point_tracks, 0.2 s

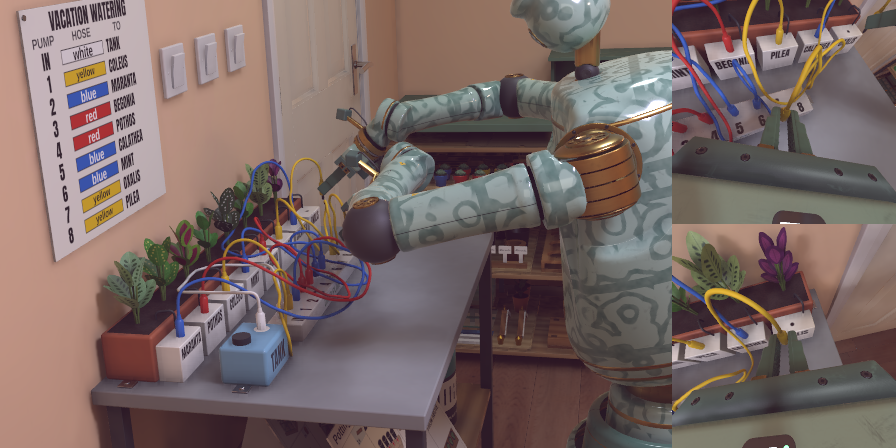R -21 -78 2031, -66 62 42, 29 -30 91, 12. L 26 15 1792, -46 52 72, 73 -25 64, 12. Base. Camera 632, -6 -96 -29
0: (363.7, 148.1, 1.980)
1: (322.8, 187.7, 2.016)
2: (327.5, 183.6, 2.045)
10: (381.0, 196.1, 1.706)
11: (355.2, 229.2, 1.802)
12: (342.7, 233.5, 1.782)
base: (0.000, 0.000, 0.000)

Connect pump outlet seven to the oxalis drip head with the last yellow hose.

0: (364.3, 150.3, 1.981)
1: (323.9, 188.8, 2.022)
2: (326.9, 186.3, 2.040)
10: (380.9, 199.4, 1.706)
11: (352.6, 232.5, 1.799)
12: (344.7, 235.3, 1.786)
